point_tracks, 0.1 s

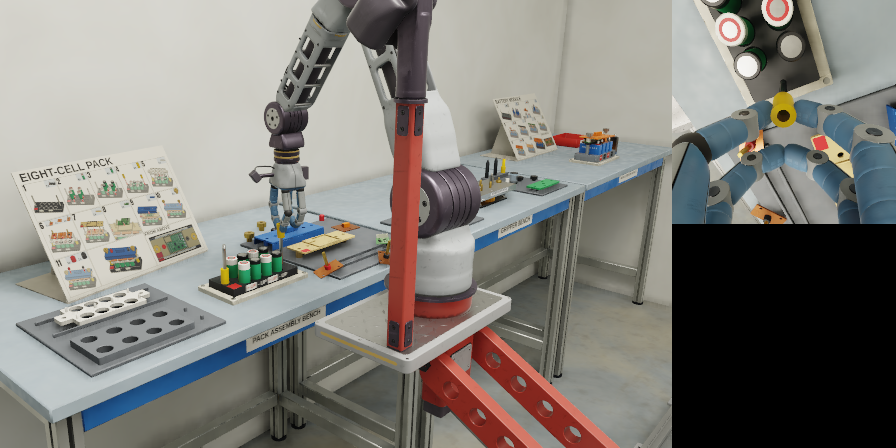R -114 0 1547, -1 96 29, -48 -26 84, 11, tips 19 -13 146, 18 13 146, -18 6 143, -18 -5 143. Base. Camera 1430, 1 -96 -29
0: (286.0, 173.2, 1.512)
1: (289.5, 224.7, 1.534)
2: (284.1, 221.3, 1.560)
3: (0.019, -0.013, 0.146)
4: (0.018, 0.013, 0.146)
5: (-0.018, 0.006, 0.143)
6: (-0.018, -0.005, 0.143)
base: (0.000, 0.000, 0.000)

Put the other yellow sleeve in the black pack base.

0: (285.9, 186.8, 1.521)
1: (288.7, 237.1, 1.548)
2: (285.2, 234.7, 1.565)
3: (0.019, 0.003, 0.139)
4: (0.018, -0.009, 0.136)
5: (-0.018, -0.008, 0.136)
6: (-0.018, 0.008, 0.136)
